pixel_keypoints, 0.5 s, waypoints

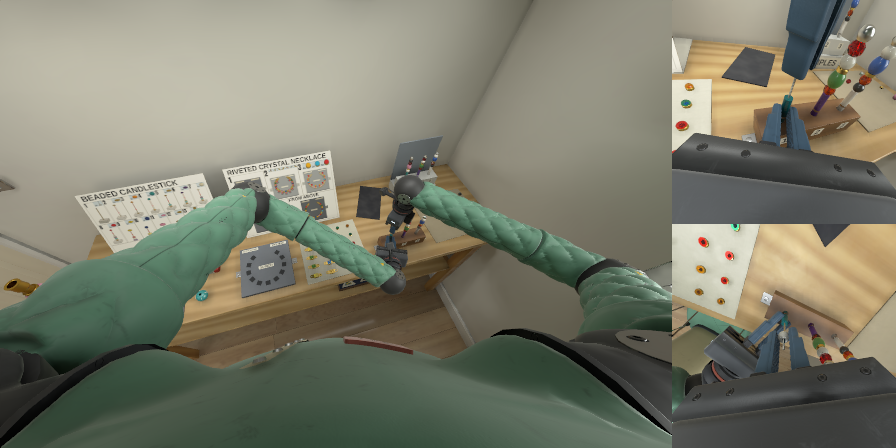R 218 16 840, 0 56 83, 59 -67 45, 15. L 216 63 895, 16 -59 79, 99 14 -10, 10. Base. Camera 847, 0 -56 -83

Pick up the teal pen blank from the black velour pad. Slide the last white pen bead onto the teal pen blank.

R561485540554515539556509532 L554554501554523502550522501 B500500500
